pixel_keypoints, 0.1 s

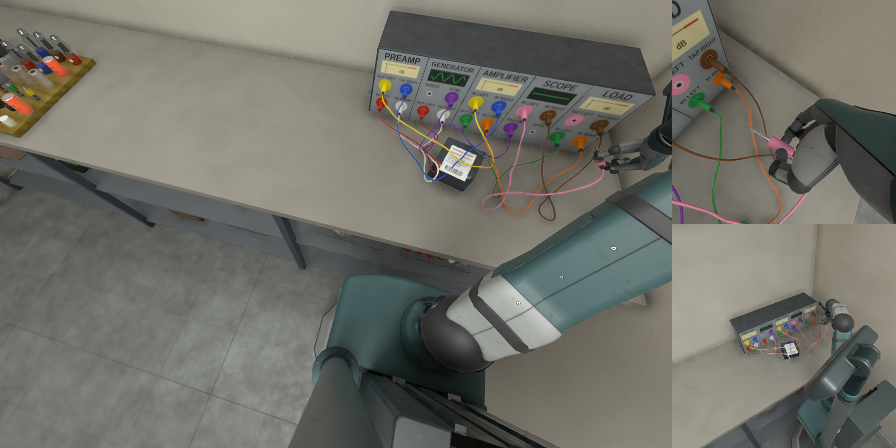R 652 -151 635, -39 4 92, 86 38 35, 2, tips 18 35 106, 19 58 108, 6 45 63. Base. Camera 1520, 0 -41 -91

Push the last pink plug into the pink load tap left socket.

R821367548749387543751391538t502515492i502485490m500500500 B500500500
